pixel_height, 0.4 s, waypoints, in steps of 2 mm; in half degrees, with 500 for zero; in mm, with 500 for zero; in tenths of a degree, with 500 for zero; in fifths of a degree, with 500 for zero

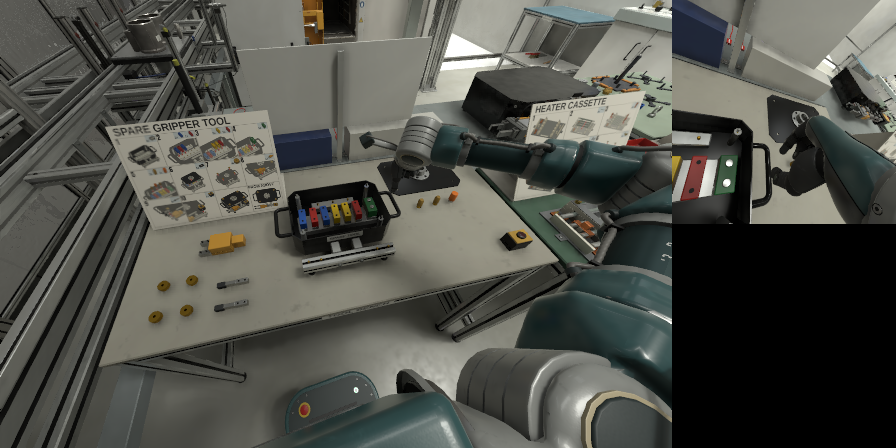R 167 436 484, -2 100 0, 29 1 96, 12, tips 15 27 123, 16 64 124, 6 43 73, -10 40 65, -21 39 59. Base. Head -17 52. Camera 1423, 0 79 61, 100 0 0

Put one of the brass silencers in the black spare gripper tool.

R413178493499553499508t500496501i499507501m500500502r500500502l500500502 B500500500
